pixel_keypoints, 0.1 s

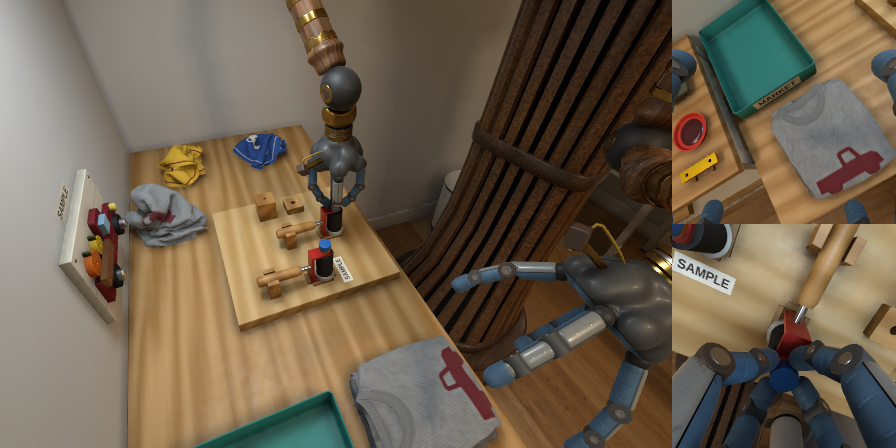R -2 -61 870, -4 72 69, -5 -69 72, 23, tips 0 -20 180, 21 0 180, 1 22 181, -22 0 181. L 232 171 446, -70 61 38, -44 -78 44, 195, tips 0 110 179, 110 0 179, 0 -110 179, -110 0 179. Base. Camera 699, 3 -72 -69

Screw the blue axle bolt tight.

R500403501497469508500458495t500505494i489500491m499489491r512500491 L768624500 B500500500
